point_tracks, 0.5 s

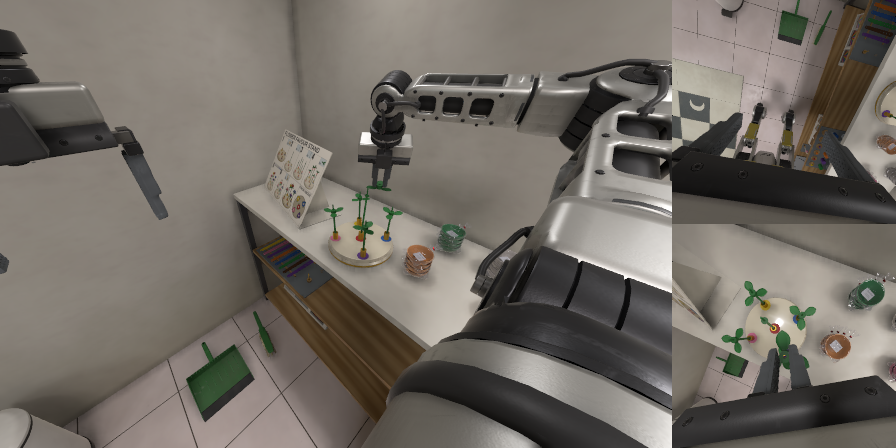R 112 -109 567, 6 58 82, 98 11 -14, 15. L -247 5 221, 0 82 57, 71 -41 58, 110. Base. Head -45 35. Camera 501, 0 -82 -57
0: (384.9, 138.1, 0.469)
1: (372.2, 179.5, 0.570)
2: (386.0, 180.6, 0.565)
10: (-27.8, 85.8, 0.153)
11: (160.9, 204.4, 0.259)
12: (-22.5, 261.1, 0.184)
base: (0.000, 0.000, 0.000)
head: (-0.785, 0.609)

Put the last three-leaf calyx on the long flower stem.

0: (384.5, 141.4, 0.473)
1: (374.8, 182.2, 0.572)
2: (382.8, 182.9, 0.570)
